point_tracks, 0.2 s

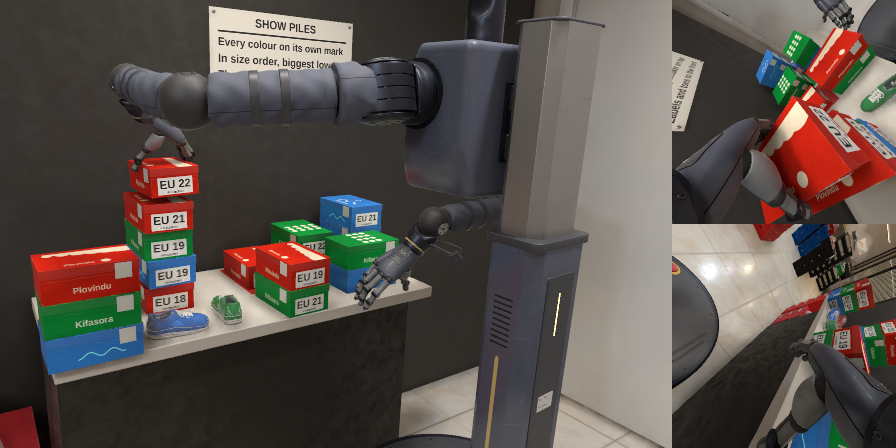R 122 181 1334, -23 80 56, -76 21 -62, 96, tips 15 -25 115, 21 119 116, 4 120 117, -13 120 113, -27 112 96. L -406 -130 1262, -34 81 48, -80 2 -60, 96, tips 18 16 121, 21 -111 121, 4 -107 125, -12 -106 121, -28 -103 102. Base. Camera 508, 4 -97 -23
0: (398.6, 259.3, 1.268)
1: (400.3, 289.6, 1.370)
2: (367.4, 303.4, 1.298)
3: (0.015, -0.025, 0.115)
4: (0.021, 0.119, 0.116)
5: (0.004, 0.120, 0.117)
6: (-0.013, 0.120, 0.113)
7: (-0.027, 0.112, 0.096)
10: (171.7, 121.4, 1.204)
11: (136.2, 166.3, 1.227)
12: (185.5, 168.5, 1.297)
13: (0.018, 0.016, 0.121)
14: (0.021, -0.111, 0.121)
15: (0.004, -0.107, 0.125)
16: (-0.012, -0.106, 0.121)
17: (-0.028, -0.103, 0.102)
base: (0.000, 0.000, 0.000)

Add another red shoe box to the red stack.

0: (398.9, 259.3, 1.268)
1: (400.4, 289.6, 1.370)
2: (367.7, 303.3, 1.299)
7: (-0.028, 0.115, 0.094)
10: (190.5, 115.1, 1.231)
11: (155.7, 159.3, 1.254)
12: (202.6, 161.7, 1.323)
13: (0.013, 0.007, 0.122)
14: (0.021, -0.103, 0.124)
15: (0.004, -0.099, 0.126)
16: (-0.012, -0.101, 0.123)
